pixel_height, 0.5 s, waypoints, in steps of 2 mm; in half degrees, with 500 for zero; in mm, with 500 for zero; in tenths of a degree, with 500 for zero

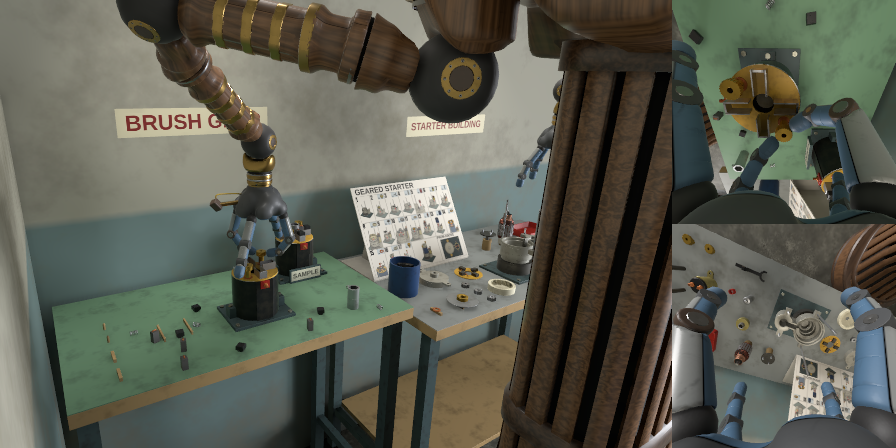R 701 313 1469, 0 100 0, -99 0 -16, 195, tips 0 -110 179, 109 0 179, 0 109 179, -109 0 179. L -173 437 1081, 0 100 0, -98 0 20, 28, tips 0 24 162, 138 0 164, 1 -24 162, -137 0 165. Base. Camera 1373, 1 31 95, 100 -3 0

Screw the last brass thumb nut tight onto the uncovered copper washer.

R551181530t500500500i500500500m500500500r500500500 L260254469500392500501t500500500i507500494m500500500r491500493 B500500500
